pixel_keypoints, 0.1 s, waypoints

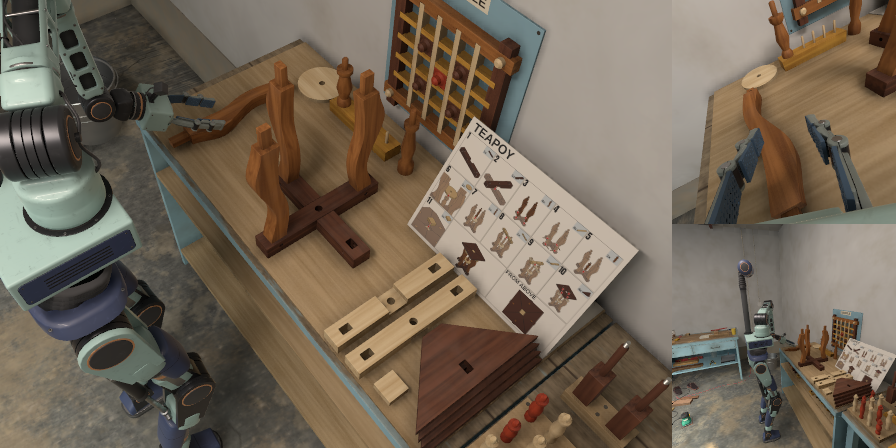R -306 -271 1613, 76 -2 64, 41 79 -46, 64. Base. Camera 1247, 1 -59 -81

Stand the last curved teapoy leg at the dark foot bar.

R332330509366317514382346513 B500500500
